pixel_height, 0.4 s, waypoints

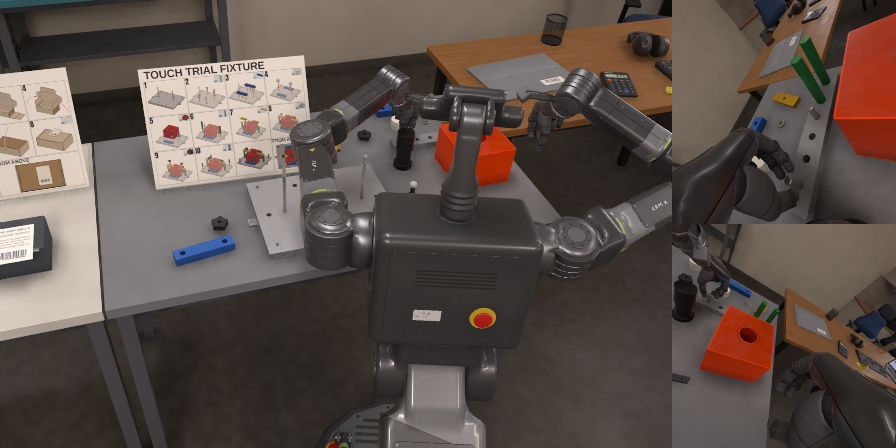R 507 871 1288, 0 100 0, 3 0 100, 29, tips 16 25 124, 24 69 125, 6 69 125, -10 40 66, -22 39 59. L 231 1026 1545, -1 100 0, -47 -1 -88, 17, tips 16 -31 125, 24 -63 125, 6 -63 126, -10 -40 66, -21 -40 59. Base. Camera 1084, 2 67 74, 100 -4 0

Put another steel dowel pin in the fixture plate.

R536139213500500500499t500500500i500500500m500500500r500500499l501500500 L404133048500500500484t500492500i500508500m500510500l499500499
